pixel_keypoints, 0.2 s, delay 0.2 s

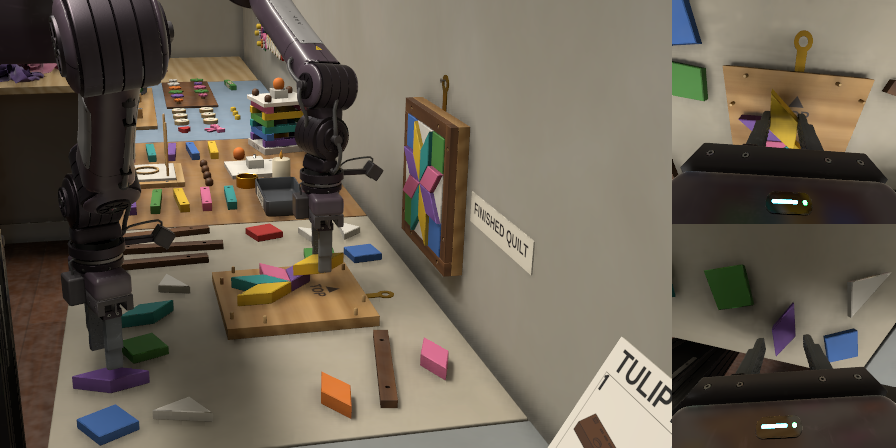R -302 165 1209, 0 95 33, 54 28 -80, 54. L -23 58 1505, 0 95 32, 22 31 -92, 37. Base. Camera 600, 1 -95 -32

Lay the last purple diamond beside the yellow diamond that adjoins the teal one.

R264589508 L485464504488576505481560502 B500500500
